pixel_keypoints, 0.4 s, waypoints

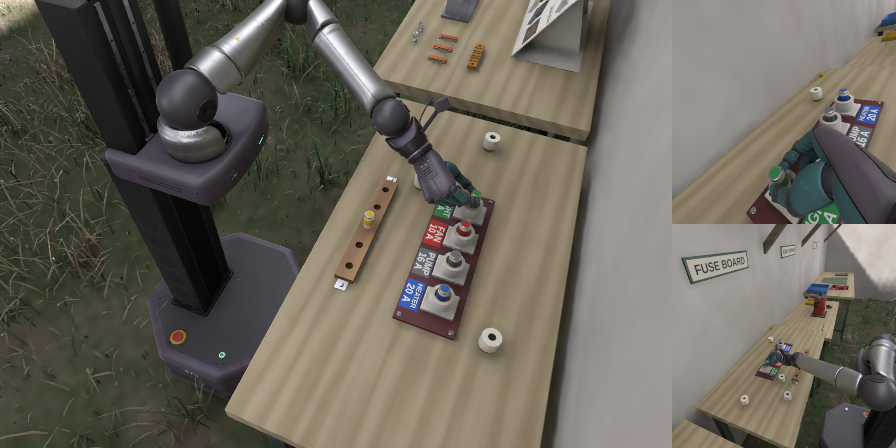R 286 -58 1033, 80 37 47, -1 79 -61, 8, tips 15 30 124, 15 62 125, 7 45 63, -10 43 56, -22 42 51. Base. Camera 848, 0 -61 -79

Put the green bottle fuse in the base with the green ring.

R593423503634454501635464506t501511497i502489497m500500500r500500500l501499500
